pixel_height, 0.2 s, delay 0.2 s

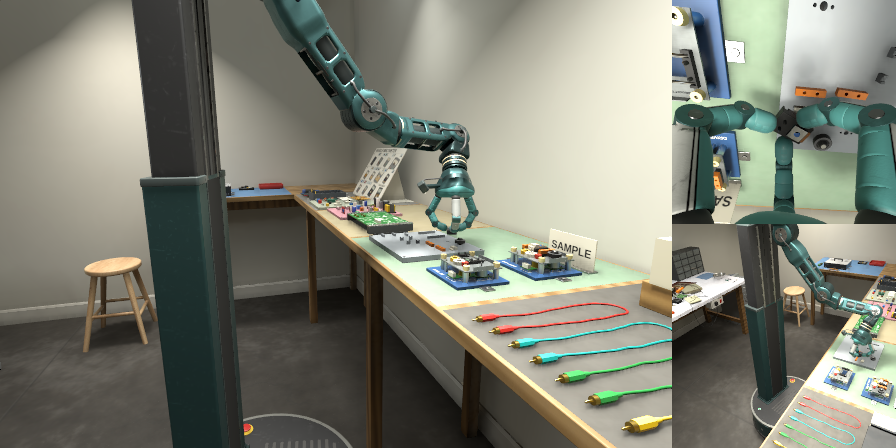R 290 224 954, 0 100 -1, 17 1 99, 24, tips 0 -17 133, 19 11 136, -19 11 136. Base. Camera 277, 0 20 98, 100 2 0

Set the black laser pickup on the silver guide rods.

R457234061499554501485t500499501i491495494m509495494 B500500500
